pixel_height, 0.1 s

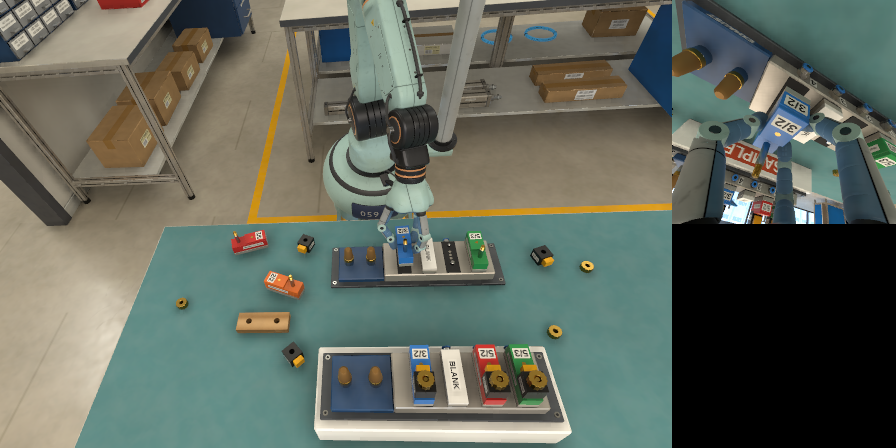R 99 673 514, -1 94 -34, 100 0 -3, 34, tips 0 -29 147, 20 12 146, -19 12 146. Base. Camera 758, -6 76 65, 100 8 0

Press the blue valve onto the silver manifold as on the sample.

R407242083500500501485t500512497i497493498m503492498
